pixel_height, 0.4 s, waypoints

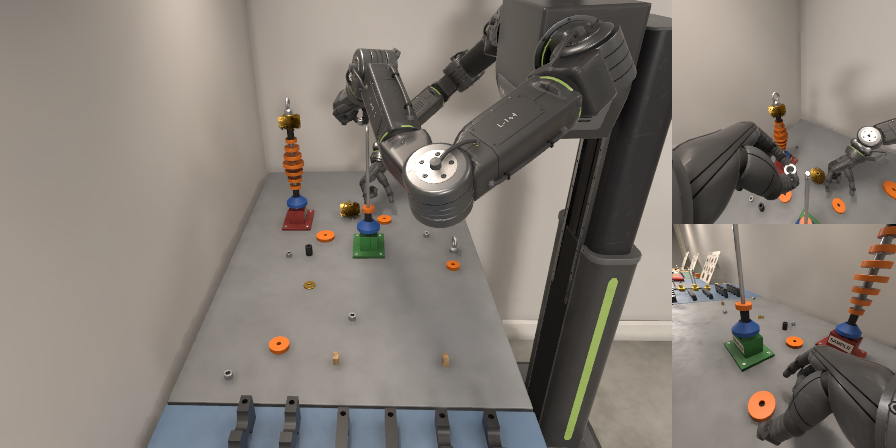R 95 614 1200, 26 82 -51, -90 1 -45, 42, tips 13 2 105, 13 76 106, 6 37 62, -8 33 55, -18 33 50. L 39 318 1022, 31 82 48, 83 1 -55, 3, tips 13 -28 104, 14 -51 105, 6 -38 53, -9 -36 47, -18 -35 43. Base. Camera 663, -2 49 87, 100 4 0

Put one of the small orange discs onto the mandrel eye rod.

R382215015499500500493t500504500i500496500m500500500r500500500l500500500 L365119337500500500497t502489497i502512496m500500500r500500500l500500500 B500500500
